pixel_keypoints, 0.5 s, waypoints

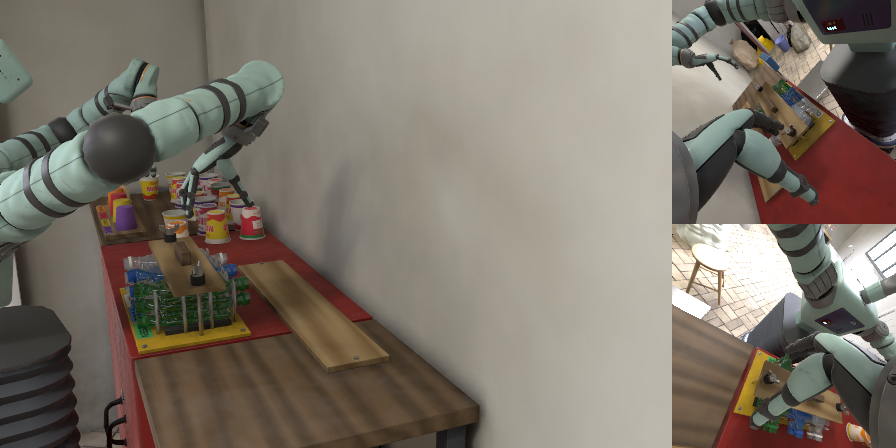R -192 -28 1155, 16 96 24, -99 17 0, 81, tips 12 -11 103, 18 89 104, 4 89 105. L -422 -130 1564, -3 93 37, -35 -36 86, 81, tips 13 11 103, 18 -89 104, 4 -89 105. Base. Camera 506, -2 -97 -25

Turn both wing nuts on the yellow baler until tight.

done
